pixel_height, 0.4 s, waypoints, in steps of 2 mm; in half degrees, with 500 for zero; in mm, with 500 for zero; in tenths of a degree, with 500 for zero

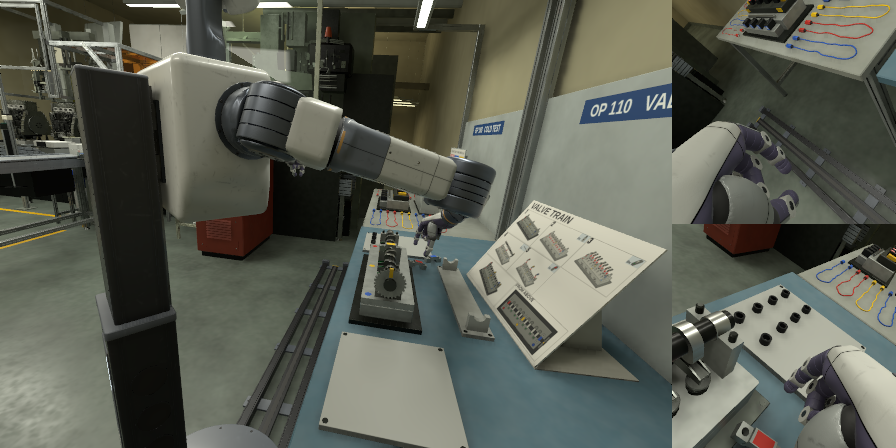R 300 328 931, -24 97 3, -13 -6 99, 49, tips 15 3 124, 15 91 126, 6 44 74, -10 40 66, -21 39 59. L -164 167 1294, 0 100 0, -52 0 -85, 0, tips 16 -48 121, 21 -80 125, 6 -43 74, -10 -40 66, -22 -39 59. Base. Camera 1270, 2 28 96, 100 -7 0

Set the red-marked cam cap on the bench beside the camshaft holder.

R420252460500507500501t500500500i500500500m499500500r500501499l500500500 L294173551500501499500t500500500i500500500m500500500r500500500l500500500 B500500501
